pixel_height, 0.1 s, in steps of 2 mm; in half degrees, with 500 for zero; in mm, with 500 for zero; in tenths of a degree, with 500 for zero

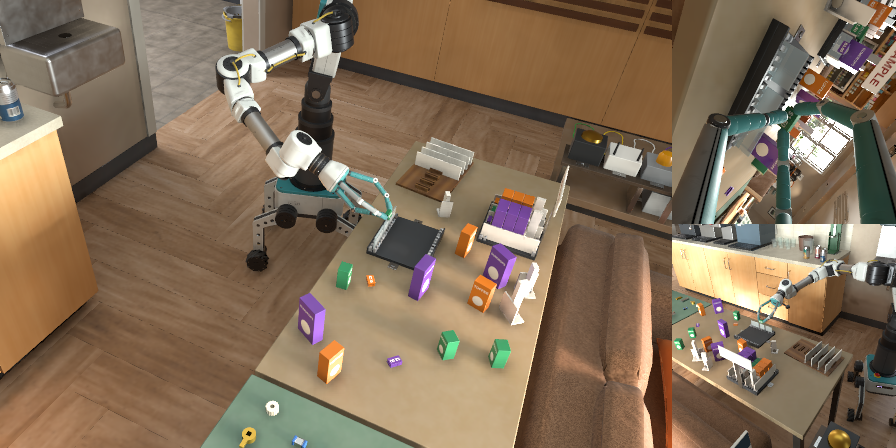R 205 913 1186, 83 42 -37, 38 -91 -17, 16, tips 0 -2 199, 17 10 199, -19 10 199. Base. Camera 1781, 5 63 78, 100 -8 0

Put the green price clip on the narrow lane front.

R383215432496500491485t500504499i486497496m514495496 B500500500
